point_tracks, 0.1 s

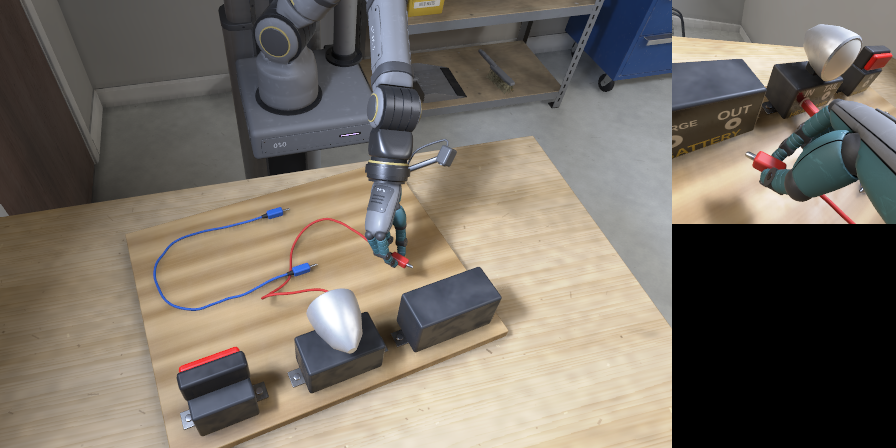R 92 48 800, 33 75 58, -59 64 -49, 2, tips 13 29 104, 14 51 105, 6 37 55. Base. Camera 718, 2 -64 -77
0: (372.7, 192.9, 0.731)
1: (399.6, 249.7, 0.806)
2: (391.8, 259.5, 0.795)
3: (0.013, 0.029, 0.104)
4: (0.014, 0.051, 0.105)
5: (0.006, 0.037, 0.055)
base: (0.000, 0.000, 0.000)

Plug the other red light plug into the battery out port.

0: (380.1, 195.0, 0.736)
1: (402.8, 258.3, 0.801)
2: (393.5, 265.5, 0.793)
3: (0.014, 0.033, 0.103)
4: (0.014, 0.047, 0.104)
